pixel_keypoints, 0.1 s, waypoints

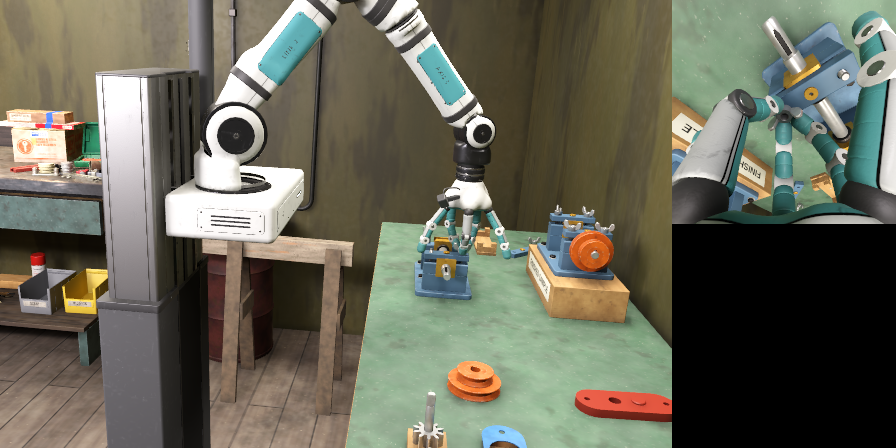R 276 49 1371, -4 96 28, 11 -27 96, 14, tips 0 -15 146, 89 -29 145, 9 13 146, -9 12 146, -90 -29 145. Base. Camera 528, 4 -96 -28

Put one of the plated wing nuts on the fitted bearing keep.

R630452501625537498624529502t500497500i500500500m502503500r498502500l498499499 B500499501
